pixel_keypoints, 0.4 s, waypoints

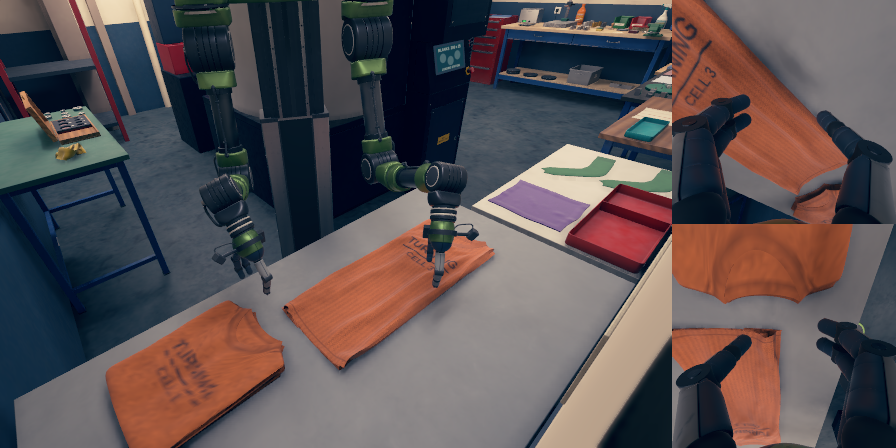R -204 142 883, 3 82 57, -72 -38 58, 73, tips 0 -46 145, 12 44 146, -12 44 146. L 254 116 895, 4 81 58, -17 58 -80, 73, tips 0 46 145, 12 -44 146, -12 -44 147. Base. Camera 762, -3 -82 -58

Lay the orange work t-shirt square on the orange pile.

R462504577482560591451553552t500500500i500500500m500499500 L600512522590583528597551513t500500500i500500500m500500500 B500500500
